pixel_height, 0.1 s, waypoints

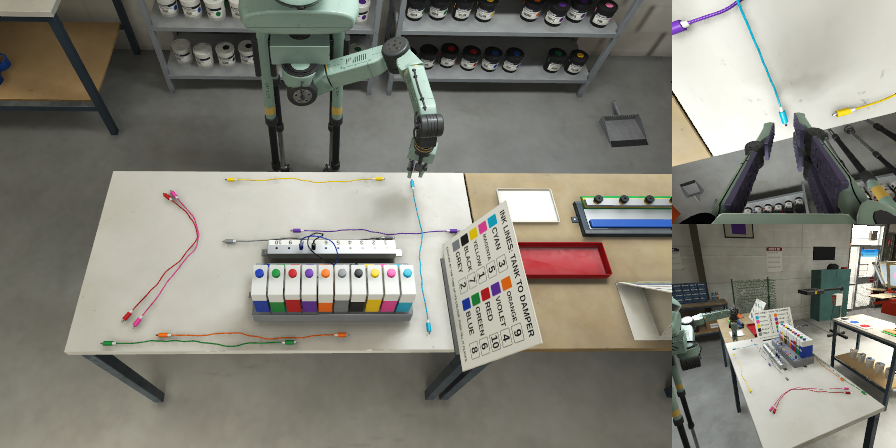R 311 1324 992, 1 100 6, -97 -1 26, 24. Base. Camera 1434, 2 86 51, 100 -3 0

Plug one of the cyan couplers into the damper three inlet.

R415171101503490499500 B500500500
